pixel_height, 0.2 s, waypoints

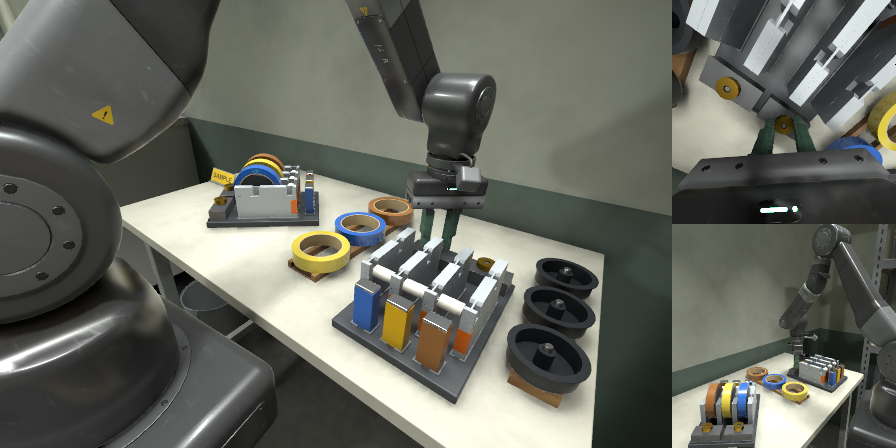R 172 275 460, 0 100 0, -100 0 -3, 26. Base. Camera 331, 0 46 89, 100 -1 0

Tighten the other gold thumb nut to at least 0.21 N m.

R435241057500502500510
